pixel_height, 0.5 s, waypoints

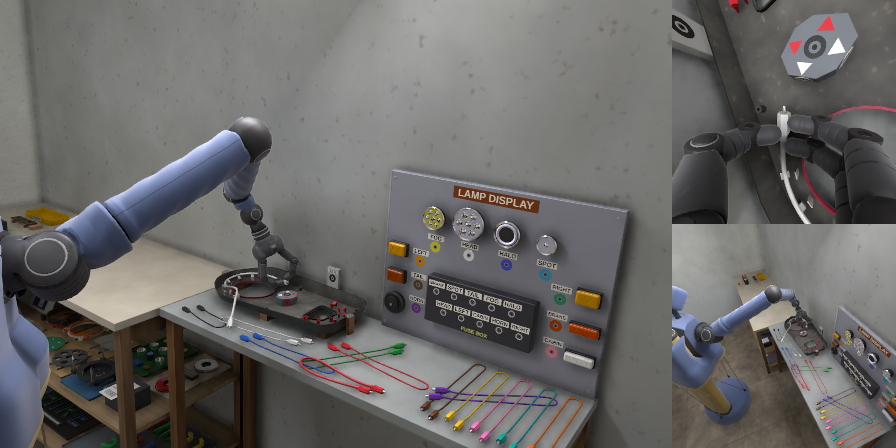R -145 774 1939, 43 90 0, -83 39 -40, 4, tips 0 -15 159, 15 13 160, -15 12 160. Base. Camera 832, 1 28 96, 100 -4 0

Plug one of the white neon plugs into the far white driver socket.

R284285049487509500496t500516491i500484490m500486491 B500500499
